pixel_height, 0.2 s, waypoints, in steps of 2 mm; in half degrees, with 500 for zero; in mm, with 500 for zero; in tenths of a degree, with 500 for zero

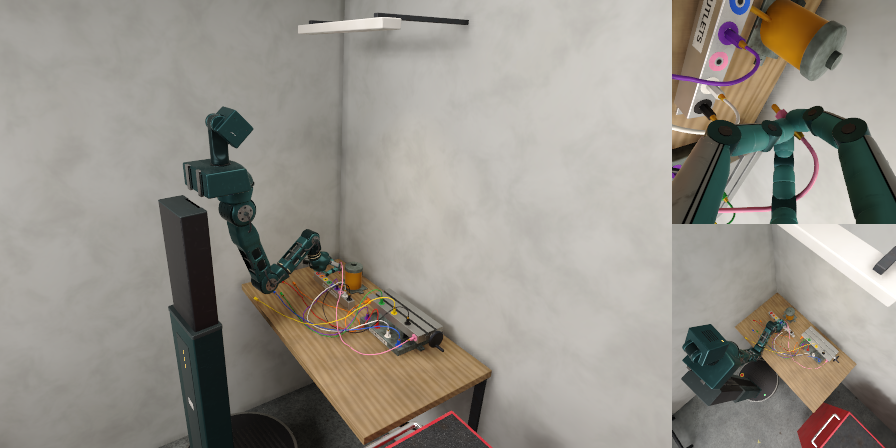R 20 923 1737, 67 59 45, 51 -81 30, 0, tips 0 1 145, 9 5 151, -9 5 151. Base. Camera 1940, 1 37 93, 100 -2 0

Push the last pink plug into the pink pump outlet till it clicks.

R337273496494501506533t500515488i466480469m534480468 B500500500
